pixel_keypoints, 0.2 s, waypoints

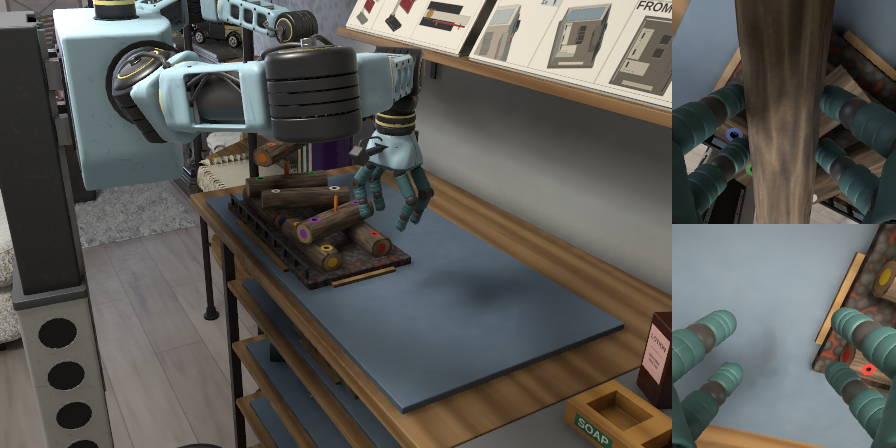R 85 -18 1014, -2 91 42, -74 -30 61, 52, tips 18 -34 130, 19 34 131, -19 34 131, -19 -34 131. L -83 -190 1384, -1 91 42, 90 19 -39, 37, tips 19 25 130, 19 -27 131, -19 -27 131, -19 26 130. Base. Camera 572, 1 -91 -41

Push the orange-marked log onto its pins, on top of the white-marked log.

R562379490577500487538480491t500500500i500500500m500500500r500500500 L464283458474372466454370453t500468484i500549469m500549470r500453470 B500500500
